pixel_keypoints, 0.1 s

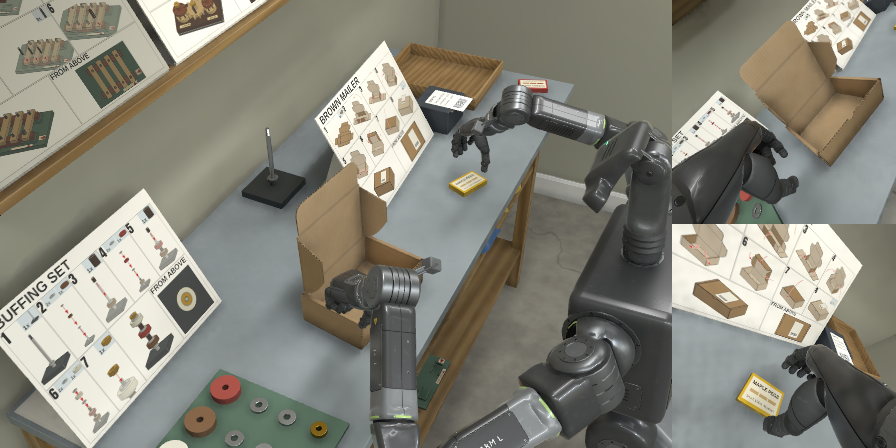R 336 -161 1887, 4 77 64, -63 -48 62, 75, tips 15 2 125, 21 92 126, 4 92 125, -13 93 121, -27 90 109. L 35 166 1396, -4 69 72, 56 61 -55, 18, tips 15 -24 125, 15 -70 126, 6 -44 74, -10 -40 66, -22 -39 60. Base. Camera 1177, -4 -77 -64

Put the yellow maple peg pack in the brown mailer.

R634347505644419506618397503t500500500i500499499m500500501r500500500l499503499 L522570500524643500512622500t500500500i500500500m500500500r500500500l500500500 B500500500
